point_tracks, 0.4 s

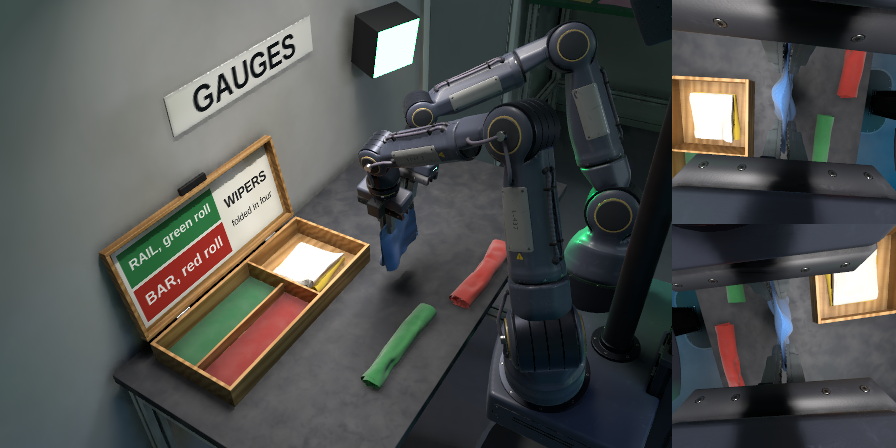R 159 -50 1427, -7 83 55, -80 -38 47, 6. L 114 5 1384, 13 63 76, 81 38 -45, 7. Base. Camera 1068, -7 -79 -62
0: (412.1, 153.8, 1.361)
1: (409.8, 203.0, 1.421)
2: (400.2, 198.9, 1.433)
10: (383.1, 188.2, 1.292)
11: (392.0, 227.4, 1.378)
12: (381.7, 222.7, 1.390)
base: (0.000, 0.000, 0.000)

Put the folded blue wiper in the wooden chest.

0: (412.1, 153.8, 1.361)
1: (410.0, 203.2, 1.421)
2: (399.8, 198.9, 1.434)
10: (384.3, 185.5, 1.293)
11: (391.9, 226.3, 1.376)
12: (381.5, 221.6, 1.388)
